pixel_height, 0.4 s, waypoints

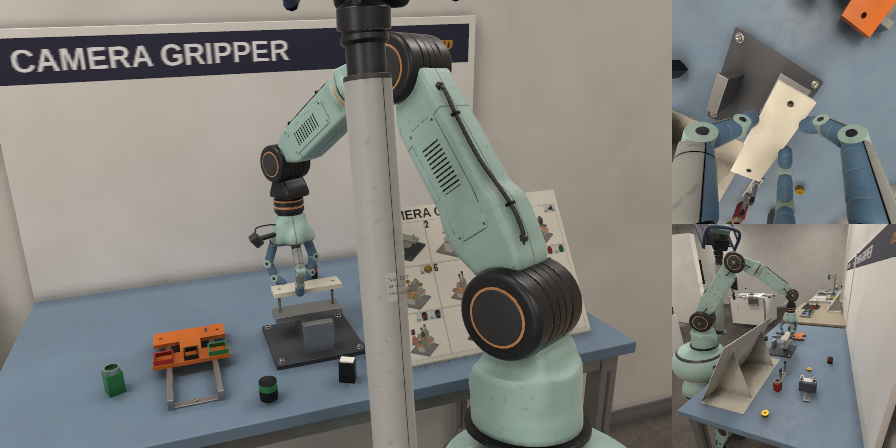R -102 459 1075, 2 100 -4, -28 4 96, 46, tips 0 -39 147, 23 14 145, -22 15 145. Base. Camera 574, -1 30 95, 100 4 0

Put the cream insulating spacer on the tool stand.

R294282114500501501485t500523492i500487498m501486497 B500500500
